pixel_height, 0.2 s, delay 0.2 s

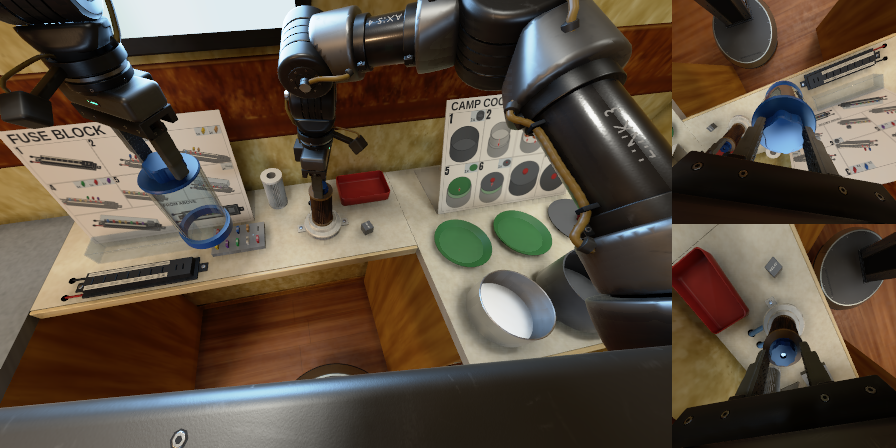R -37 429 419, 0 100 0, -11 0 -99, 43. L -256 256 293, 0 100 0, -92 0 40, 51. Base. Head -5 54. Camera 594, 0 81 58, 100 0 0

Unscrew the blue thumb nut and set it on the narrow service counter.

R319184165500504500473 L162163338500500500488 B500500500
